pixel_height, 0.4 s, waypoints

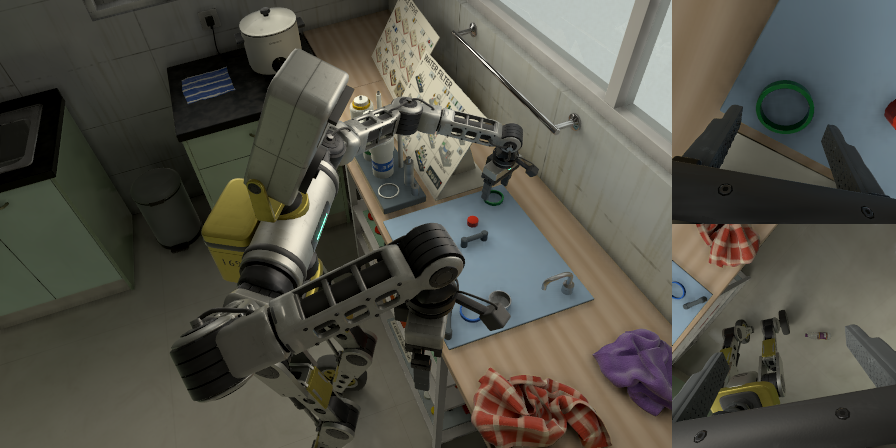R 54 679 368, 0 100 0, -26 0 -96, 110. L 347 1106 1102, -7 99 10, -79 1 -61, 76. Base. Camera 1158, -9 74 67, 99 12 0

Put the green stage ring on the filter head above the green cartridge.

R428344479 L493194024 B500500500
